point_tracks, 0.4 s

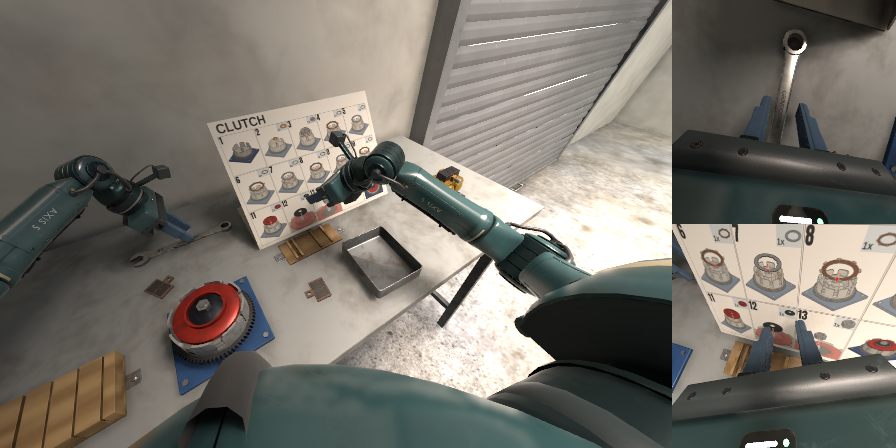R -48 -72 591, -65 19 74, 52 -60 61, 30. L -373 19 596, 35 50 79, 53 58 -61, 33. Base. Head -19 44. Camera 464, 0 -72 -69
0: (349.5, 177.9, 0.503)
1: (309.6, 199.3, 0.576)
2: (321.2, 188.5, 0.606)
10: (135.1, 203.2, 0.501)
11: (185.7, 237.4, 0.580)
12: (182.5, 224.4, 0.612)
base: (0.000, 0.000, 0.000)
head: (-0.336, 0.767)

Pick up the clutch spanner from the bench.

0: (349.4, 177.8, 0.502)
1: (309.5, 199.2, 0.576)
2: (321.1, 188.4, 0.606)
10: (142.9, 211.2, 0.518)
11: (191.1, 243.3, 0.596)
12: (187.6, 230.4, 0.629)
head: (-0.335, 0.766)
